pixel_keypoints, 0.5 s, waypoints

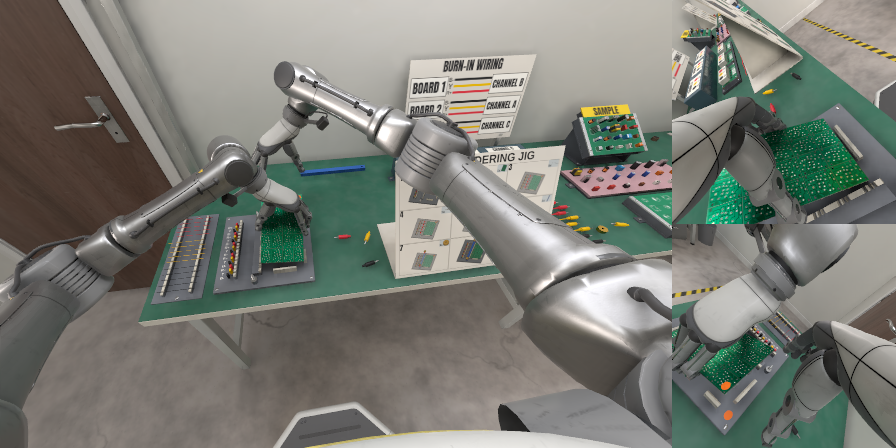R -151 -134 715, 0 67 74, -92 30 -27, 104, tips 9 -10 133, 25 112 135, 7 113 135, -11 113 131. L -138 14 690, -13 70 71, -98 2 -19, 102, tips 8 14 131, 25 -108 136, 7 -101 135, -11 -102 132. Base. Camera 597, 0 -66 -75

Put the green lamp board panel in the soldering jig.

R437366499466418499422434500t500500500i500500500m500500500r500500500 L447460524427511523467510519t497494500i499507502m500503500r500501500 B500500500
